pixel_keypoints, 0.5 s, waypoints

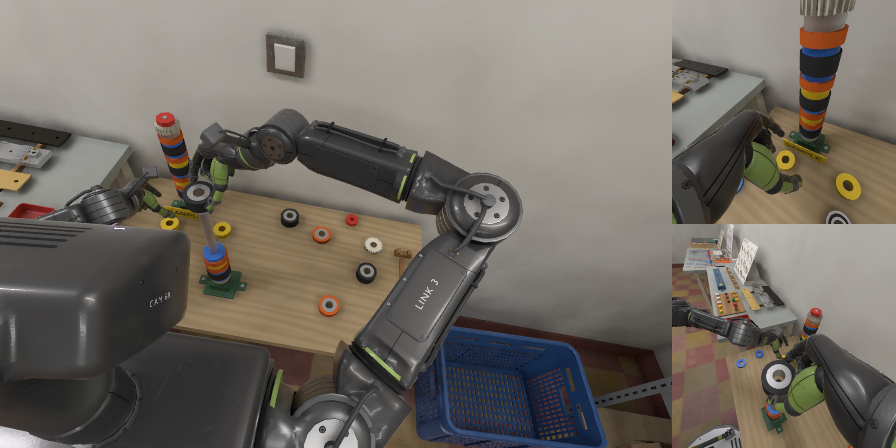R -248 -59 639, -51 73 46, -61 -68 41, 33, tips 15 13 125, 15 76 125, 6 45 63, -10 43 56, -22 42 51. L -442 -51 888, 28 30 91, 62 67 -41, 44, tips 15 -6 124, 15 -88 126, 6 -44 74, -10 -40 66, -21 -39 60. Base. Camera 868, 13 -60 -79

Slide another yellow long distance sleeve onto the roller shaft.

R389369500370461504361441495t501515498i501484497r500500500l500500500 L297470598338499596321478587t500500500m500500500r500500500l500500499 B500500500
